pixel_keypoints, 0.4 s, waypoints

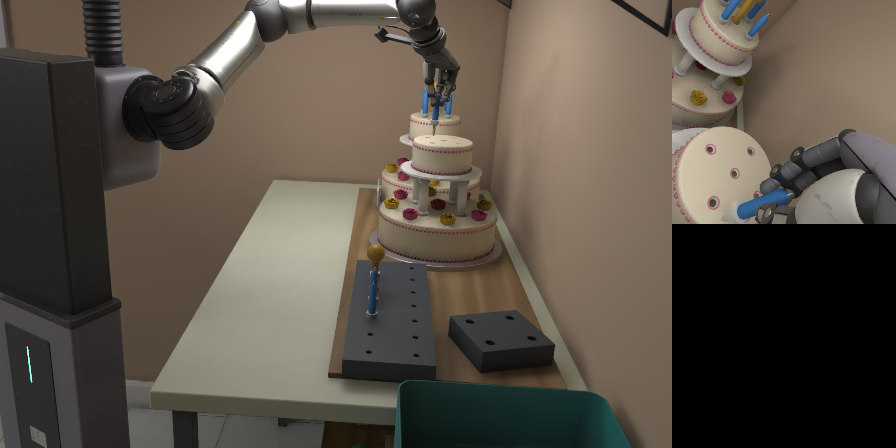R 200 -246 1387, -4 95 32, 72 -19 67, 4, tips 12 32 104, 20 48 105, 5 49 105, -8 36 47. Base. Camera 547, 3 -95 -32

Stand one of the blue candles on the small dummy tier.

R625218549617306549622306546t501511496i499494497m500495498r500499501 B500500500
